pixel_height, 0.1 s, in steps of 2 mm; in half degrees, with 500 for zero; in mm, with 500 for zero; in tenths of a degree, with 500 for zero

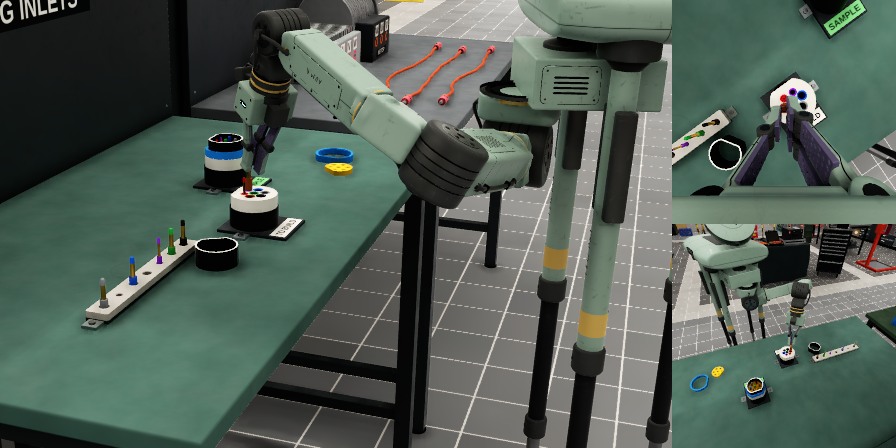R -131 481 1587, -22 93 31, 81 -1 59, 5. Base. Camera 1460, 1 35 94, 100 -2 0

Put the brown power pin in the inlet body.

R251163486500500500495
